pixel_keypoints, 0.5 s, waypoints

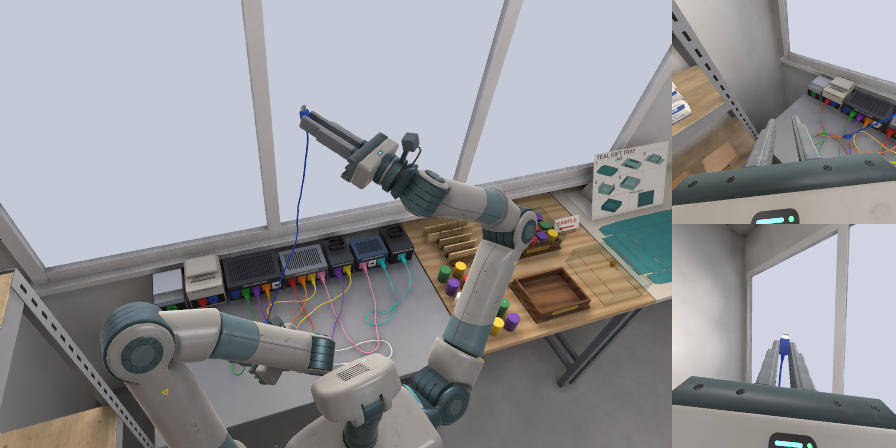R -49 -198 834, -81 -55 18, 50 -50 70, 17. L -237 302 1025, -77 16 62, 40 -64 66, 30. Base. Camera 1348, 3 -71 -71

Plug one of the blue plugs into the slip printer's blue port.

R525395499471350507477345492 L434690500406675500394701500 B500500500
